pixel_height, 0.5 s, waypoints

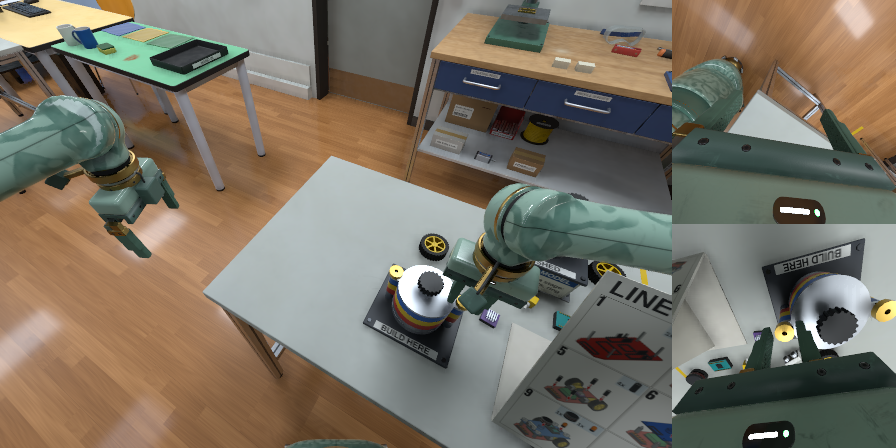R 221 455 211, 0 100 -1, -87 0 49, 32. L -340 419 347, 0 100 1, 7 -1 100, 110. Base. Head 0 50. Camera 568, 0 77 64, 100 0 0

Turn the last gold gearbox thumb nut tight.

R465300113500379501500 L157225149 B500500500 E499501
